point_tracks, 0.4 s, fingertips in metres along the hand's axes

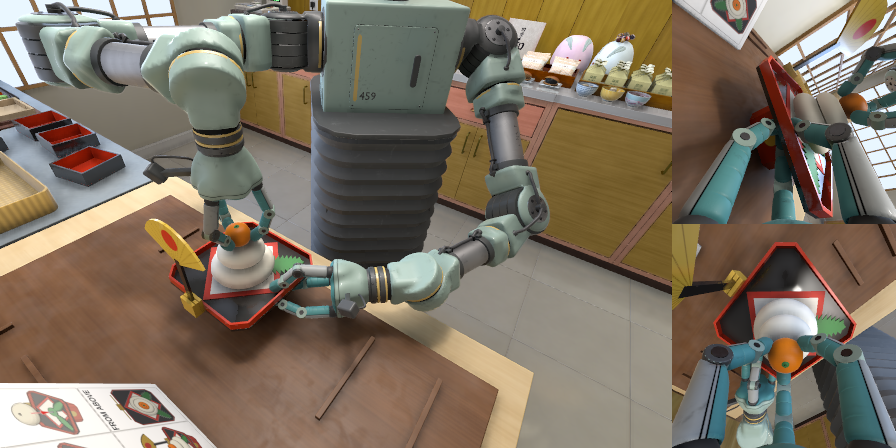R -156 16 525, -5 78 63, 35 -58 74, 33, tips 0 -23 146, 22 13 146, -22 12 146. L -96 113 552, -100 8 2, -7 -77 -63, 0, tips 0 12 144, 5 -4 148, -4 -4 145. Base. Camera 515, 5 -77 -63
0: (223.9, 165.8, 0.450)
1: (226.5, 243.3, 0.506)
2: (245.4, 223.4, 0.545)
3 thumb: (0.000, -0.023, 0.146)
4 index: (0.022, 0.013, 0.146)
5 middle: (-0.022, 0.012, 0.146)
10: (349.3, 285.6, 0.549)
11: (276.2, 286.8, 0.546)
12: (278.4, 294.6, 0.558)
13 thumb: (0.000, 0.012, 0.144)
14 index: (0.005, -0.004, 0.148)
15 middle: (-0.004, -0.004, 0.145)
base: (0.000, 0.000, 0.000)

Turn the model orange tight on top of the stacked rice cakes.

0: (224.1, 168.2, 0.452)
1: (226.6, 240.7, 0.516)
2: (245.8, 229.0, 0.539)
3 thumb: (0.000, 0.009, 0.126)
4 index: (-0.019, -0.011, 0.113)
5 middle: (0.019, -0.011, 0.113)
10: (349.7, 285.8, 0.549)
11: (274.4, 279.1, 0.534)
12: (280.9, 302.0, 0.571)
13 thumb: (0.000, -0.014, 0.128)
14 index: (-0.032, 0.018, 0.109)
15 middle: (0.028, 0.016, 0.112)
